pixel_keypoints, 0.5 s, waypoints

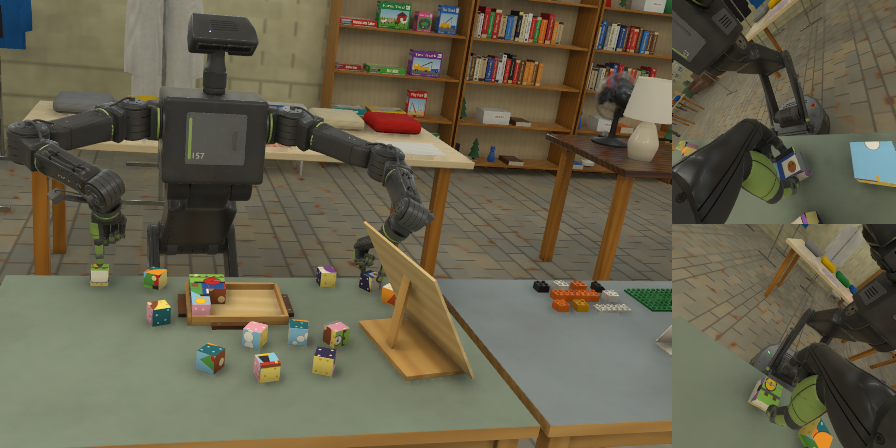R -549 72 1672, -11 94 32, -24 -34 91, 34, tips 15 13 125, 15 81 126, 7 43 74, -10 40 66, -21 39 60. L 89 127 1820, -11 94 33, 72 30 -62, 23, tips 15 -19 124, 15 -71 126, 7 -44 72, -10 -40 64, -21 -39 58. Base. Camera 742, 11 -94 -33

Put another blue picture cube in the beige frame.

R266472500265552498266537502t500499500i500500500m500500500l500500500 L539481488536551491528545486t500494499i500504499m500500496r499499497l500500499 B500500500
